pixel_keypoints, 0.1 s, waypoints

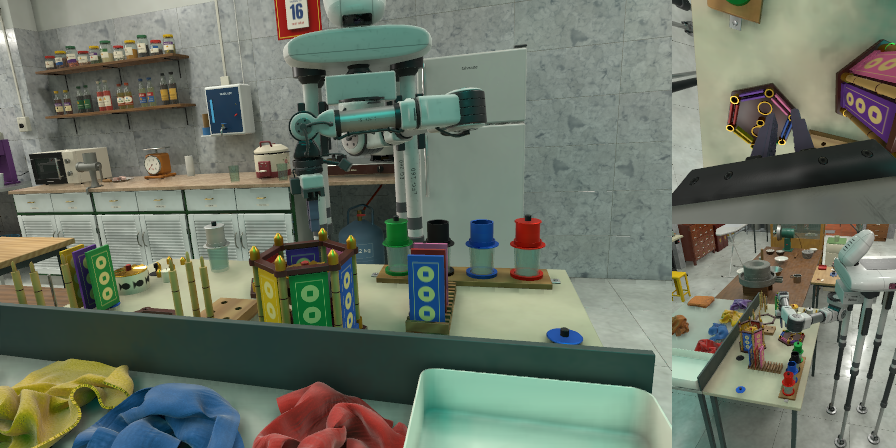R -50 2 1048, 8 97 24, 18 22 -96, 20. Base. Camera 416, -8 -97 -24

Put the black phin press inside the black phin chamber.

R440430512445503512447508512 B500500500
